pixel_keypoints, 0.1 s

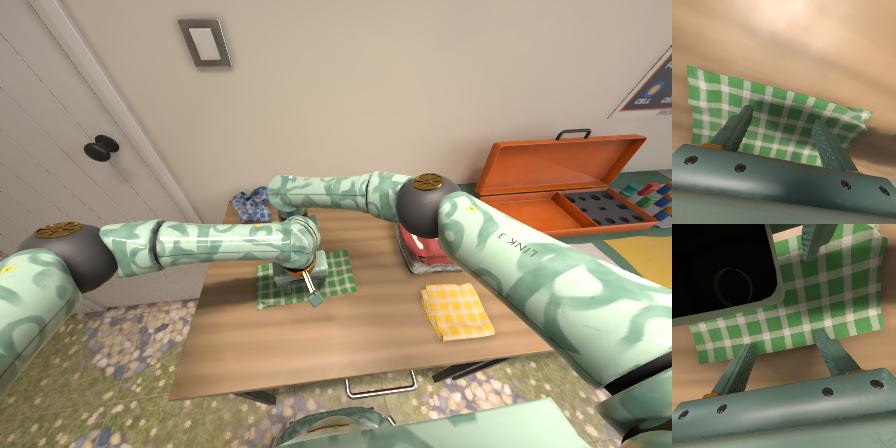R -96 87 624, 3 74 67, -98 16 -14, 76. L -78 152 562, -3 59 81, -98 16 -15, 75. Base. Head -8 48. Camera 1347, 0 -67 -74

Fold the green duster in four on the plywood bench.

R458498501481541501448550501 L463557501449595501487583501
